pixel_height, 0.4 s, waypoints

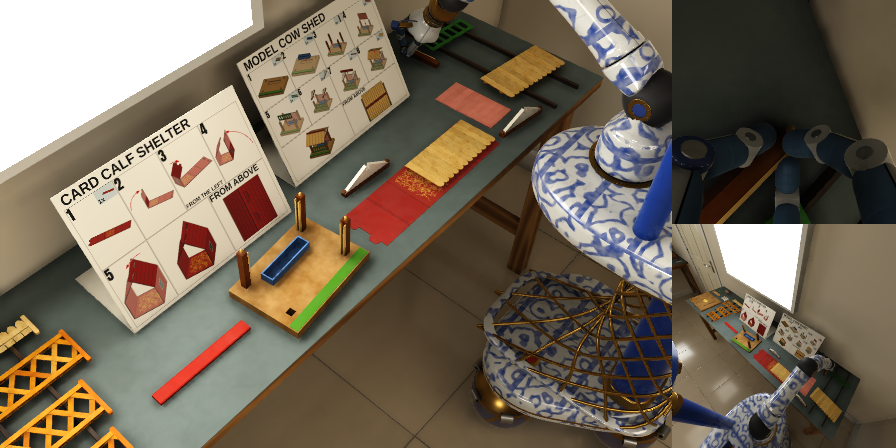R 185 1183 1678, -37 83 41, 25 -34 91, 11, tips 0 -15 147, 7 4 143, -14 11 147. Base. Camera 1207, 0 75 66, 100 0 0

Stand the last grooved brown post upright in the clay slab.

R408047024500500500501t500499500i500500500m499500500 B500500500
